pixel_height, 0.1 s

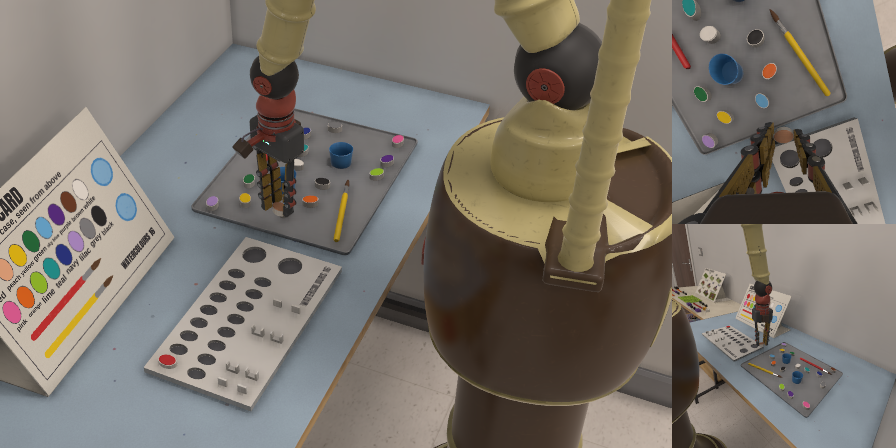R -96 1194 1460, 0 100 1, 74 0 -67, 30. Base. Camera 1284, 0 65 76, 100 -1 0

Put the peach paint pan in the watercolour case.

R260220090499492501496 B500500500
